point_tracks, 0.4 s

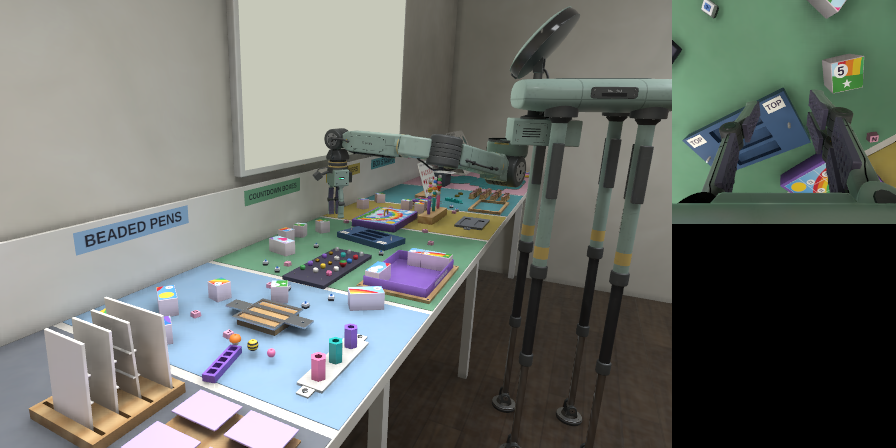R 5 -45 1575, 0 97 26, -32 -25 92, 54. Base. Camera 460, 1 -97 -26
0: (336.7, 175.5, 1.544)
1: (340.0, 212.4, 1.541)
2: (333.2, 207.7, 1.609)
base: (0.000, 0.000, 0.000)

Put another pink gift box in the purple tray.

0: (323.7, 174.4, 1.601)
1: (328.5, 209.8, 1.601)
2: (318.7, 205.7, 1.663)
